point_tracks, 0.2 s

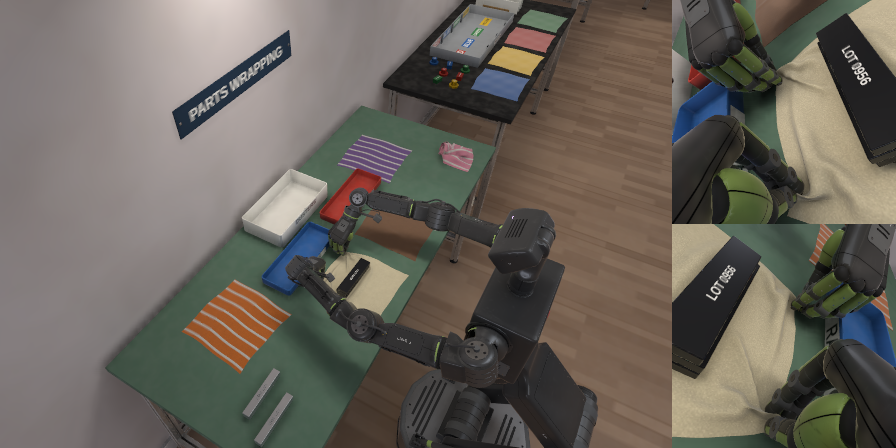R 26 102 1814, 0 69 72, -65 55 -52, 0, tips 16 40 125, 22 52 126, 7 49 126, -13 47 122, -28 49 109. L -63 203 1718, 2 68 73, -37 68 -63, 0, tips 14 -48 123, 23 -52 126, 7 -51 127, -12 -47 121, -27 -49 109. Base. Camera 1407, -1 -69 -73
0: (342.4, 228.4, 1.728)
1: (343.6, 248.6, 1.820)
2: (340.2, 251.6, 1.809)
3: (0.016, 0.040, 0.125)
4: (0.022, 0.052, 0.126)
5: (0.007, 0.049, 0.126)
6: (-0.013, 0.047, 0.122)
7: (-0.028, 0.049, 0.109)
10: (315.8, 258.8, 1.630)
11: (316.3, 282.0, 1.712)
12: (318.5, 277.7, 1.724)
13: (0.014, -0.048, 0.123)
14: (0.023, -0.052, 0.126)
15: (0.007, -0.051, 0.127)
16: (-0.012, -0.047, 0.121)
17: (-0.027, -0.049, 0.109)
base: (0.000, 0.000, 0.000)

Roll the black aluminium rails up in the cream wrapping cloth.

0: (342.5, 229.0, 1.729)
1: (344.0, 249.1, 1.821)
2: (340.5, 252.1, 1.811)
3: (0.020, 0.077, 0.105)
4: (0.019, 0.032, 0.116)
5: (0.005, 0.037, 0.119)
7: (-0.027, 0.049, 0.109)
10: (315.9, 258.4, 1.629)
11: (316.3, 281.7, 1.711)
12: (318.5, 277.4, 1.723)
13: (0.019, -0.077, 0.105)
14: (0.018, -0.029, 0.115)
15: (0.005, -0.038, 0.120)
17: (-0.027, -0.050, 0.109)
